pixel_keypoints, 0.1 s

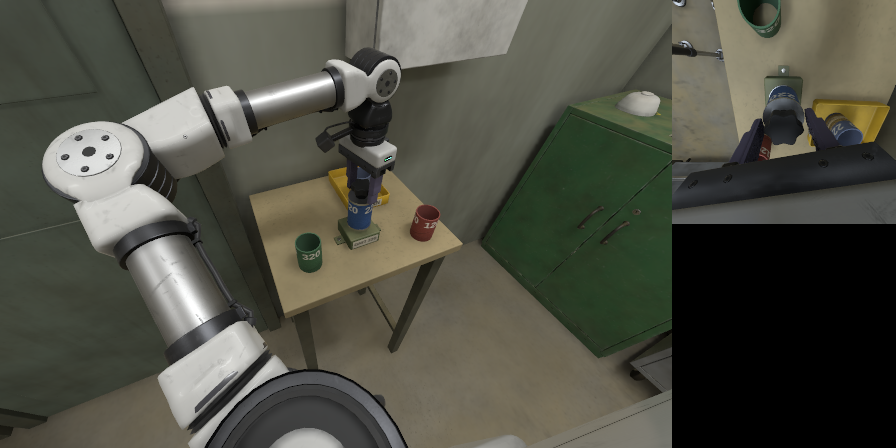R 56 -73 558, -1 69 73, -61 -58 54, 57. Camera 498, 0 -69 -72

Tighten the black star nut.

R530372498542455516508441481
